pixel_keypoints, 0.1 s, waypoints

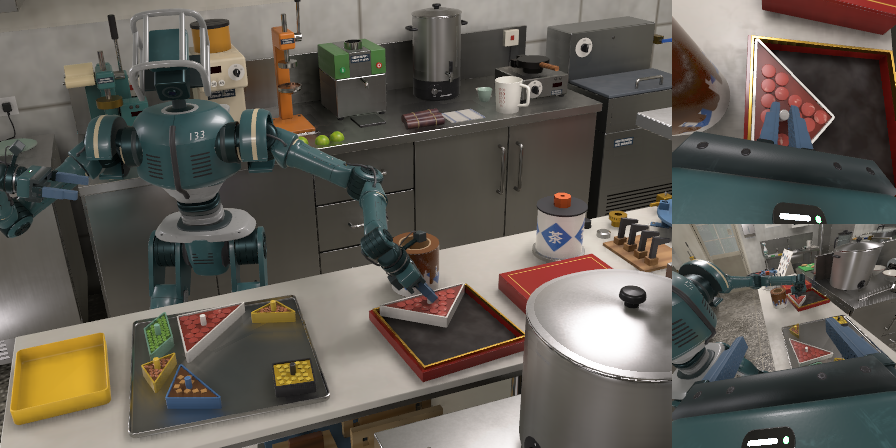R -601 -85 1715, 98 13 16, 11 33 -94, 110. L 232 173 1812, 66 62 43, 20 41 -89, 13. Base. Camera 1008, -6 -90 -43

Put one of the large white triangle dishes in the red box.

R189434500 L563562501594608505592603498 B501500500
